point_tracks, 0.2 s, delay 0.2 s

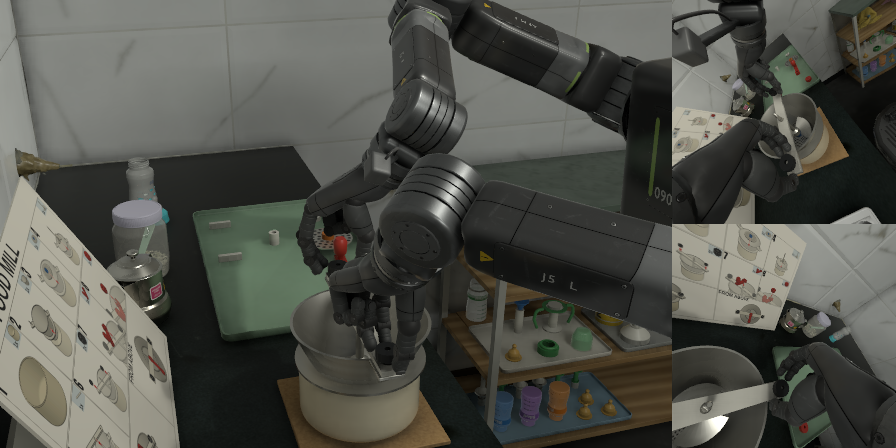R 1 51 948, 2 91 41, -92 -15 37, 34, tips 15 22 124, 24 70 125, 6 71 125, -10 41 59, -22 41 54. L 53 127 775, 1 92 40, 40 36 -84, 33, tips 16 -23 124, 24 -71 125, 7 -70 125, -10 -42 59, -22 -41 54. Base. Camera 589, -1 -91 -41
0: (334.5, 173.8, 0.899)
1: (355.9, 267.4, 0.938)
2: (316.5, 259.9, 0.958)
3: (0.015, 0.022, 0.124)
4: (0.024, 0.070, 0.125)
5: (0.006, 0.071, 0.125)
6: (-0.010, 0.041, 0.059)
7: (-0.022, 0.041, 0.054)
10: (388.6, 241.2, 0.727)
11: (399.0, 360.8, 0.752)
12: (375.5, 334.8, 0.797)
13: (0.016, -0.023, 0.124)
14: (0.024, -0.071, 0.125)
15: (0.007, -0.070, 0.125)
16: (-0.010, -0.042, 0.059)
17: (-0.022, -0.041, 0.054)
base: (0.000, 0.000, 0.000)

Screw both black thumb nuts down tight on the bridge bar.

0: (334.5, 173.4, 0.900)
1: (356.4, 260.1, 0.956)
2: (315.2, 266.3, 0.942)
4: (0.024, 0.071, 0.125)
5: (0.006, 0.072, 0.125)
6: (-0.010, 0.041, 0.064)
7: (-0.022, 0.040, 0.058)
10: (388.1, 241.3, 0.727)
11: (411.3, 353.3, 0.765)
12: (362.1, 340.9, 0.787)
13: (0.016, -0.022, 0.124)
15: (0.007, -0.071, 0.125)
16: (-0.010, -0.041, 0.065)
17: (-0.022, -0.040, 0.058)
